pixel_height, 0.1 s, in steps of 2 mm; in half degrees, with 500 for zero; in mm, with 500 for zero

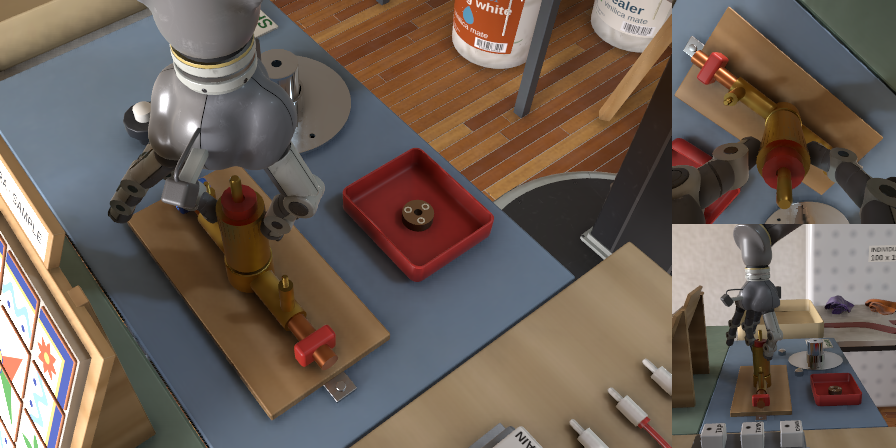R -88 561 427, 0 100 0, -95 0 30, 36, tips 0 -31 175, 30 106 171, 0 28 177, -30 108 170. Camera 1515, 0 80 59, 100 0 0

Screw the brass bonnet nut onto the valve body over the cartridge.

R239211477500528500485t500528490i500493504m500461482r500501499
